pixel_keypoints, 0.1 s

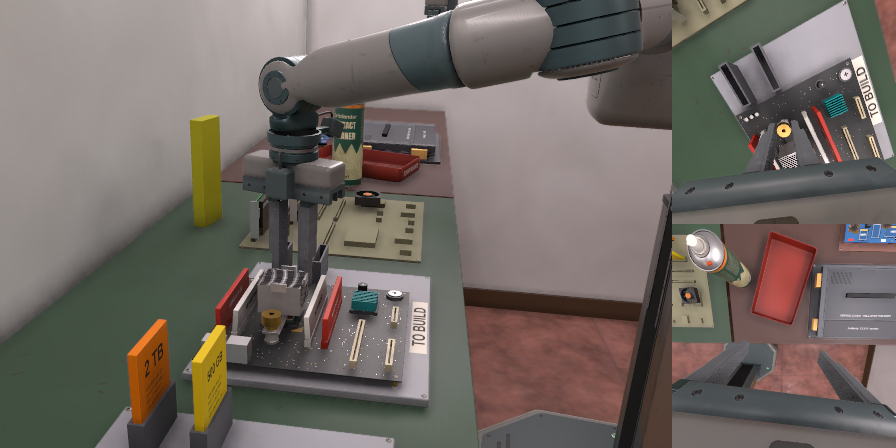R 242 -394 1591, -3 94 33, 27 -31 91, 128. L -60 72 882, -3 94 33, 89 17 -41, 27. Base. Camera 411, 3 -94 -33

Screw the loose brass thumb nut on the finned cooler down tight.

R600186500 L457450500462578506449573494 B500500500
